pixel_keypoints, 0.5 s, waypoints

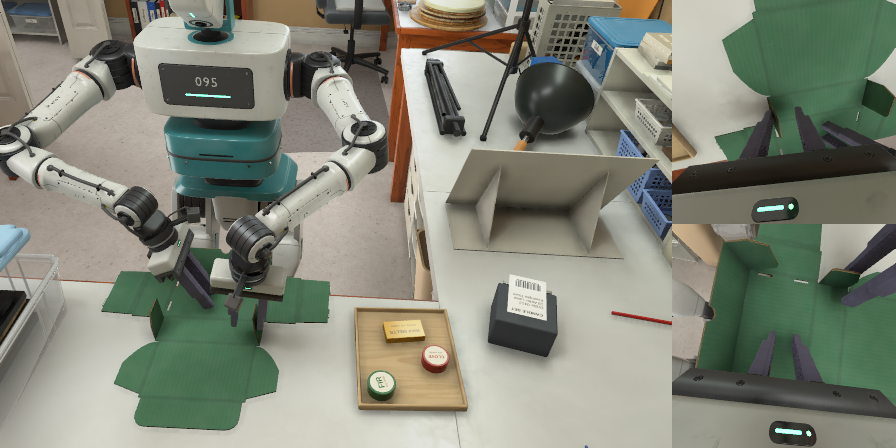R -274 155 1158, 39 73 56, -2 62 -79, 29. L -175 191 1066, -14 64 75, -99 -14 -7, 40. Base. Camera 871, 4 -78 -62

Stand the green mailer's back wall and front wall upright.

R343554507375600505371621510 L418614498415653509432655505
